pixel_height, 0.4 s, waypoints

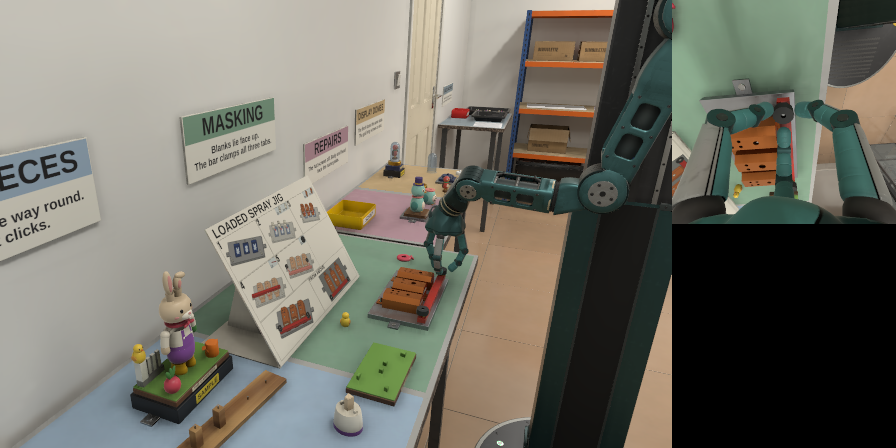R 274 546 1134, 0 100 -4, 54 -3 -84, 30, tips 0 -23 153, 20 12 153, -20 12 152. Base. Camera 601, 0 36 93, 100 0 0

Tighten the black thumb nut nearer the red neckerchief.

R441267047502467504499t500500500i500500500m500500500 B500500500
